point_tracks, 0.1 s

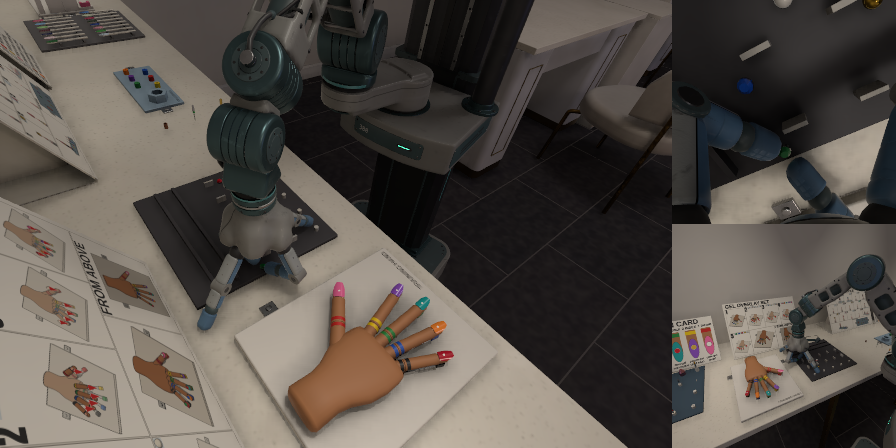R -121 79 634, -7 69 72, 84 43 -33, 14, tips 0 -17 127, 126 0 136, 0 16 127, -125 0 137. Base. Camera 510, 9 -71 -70
0: (256.4, 220.6, 0.548)
1: (254.5, 265.8, 0.640)
2: (270.3, 275.4, 0.628)
3: (0.000, -0.017, 0.127)
4: (0.126, 0.000, 0.136)
5: (0.000, 0.016, 0.127)
6: (-0.125, 0.000, 0.137)
base: (0.000, 0.000, 0.000)

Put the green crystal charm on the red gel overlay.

0: (256.7, 222.4, 0.551)
1: (257.2, 268.4, 0.641)
2: (268.4, 275.1, 0.633)
3: (0.000, -0.012, 0.127)
4: (0.123, 0.000, 0.139)
5: (0.000, 0.011, 0.127)
6: (-0.124, 0.000, 0.138)
